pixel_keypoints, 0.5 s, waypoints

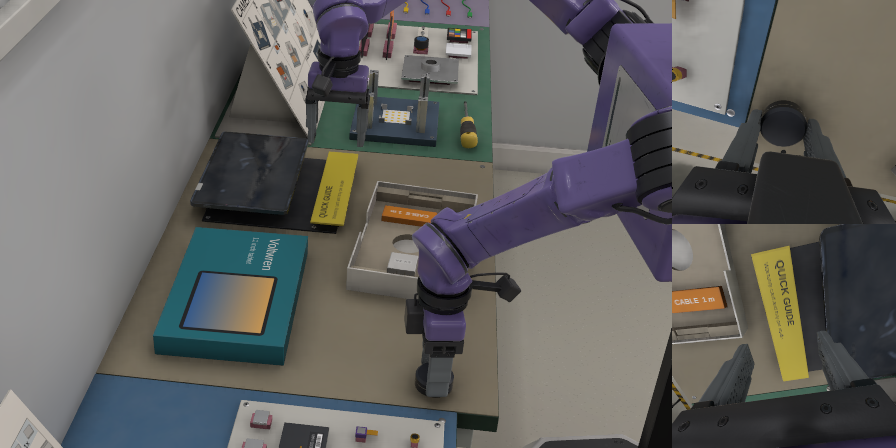R 1 -150 1651, -3 83 55, -99 -9 9, 72. L 133 200 1317, -3 83 55, -2 -55 83, 50. Base. Camera 919, 3 -83 -55

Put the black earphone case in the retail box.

R502269500 L605517504594604501600648506 B500500500
